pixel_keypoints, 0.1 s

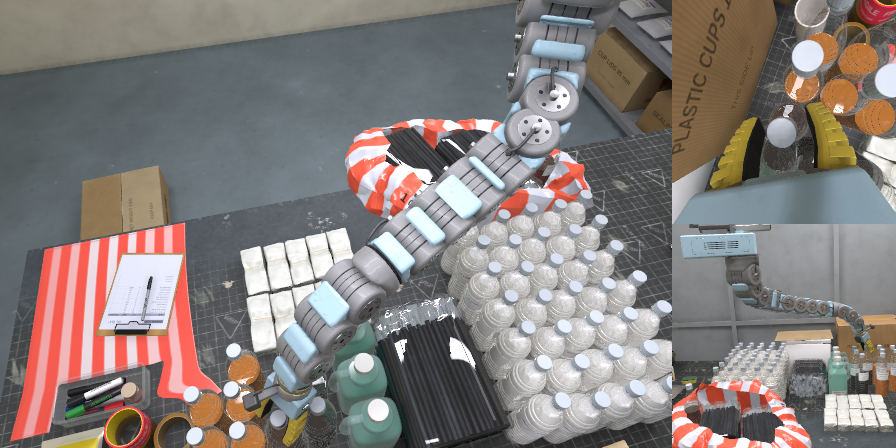R -116 390 881, -29 79 54, -75 -54 39, 56. Base. Camera 1174, 0 -58 -82

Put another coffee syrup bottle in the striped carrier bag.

R455741502453816503429778500 B500500500
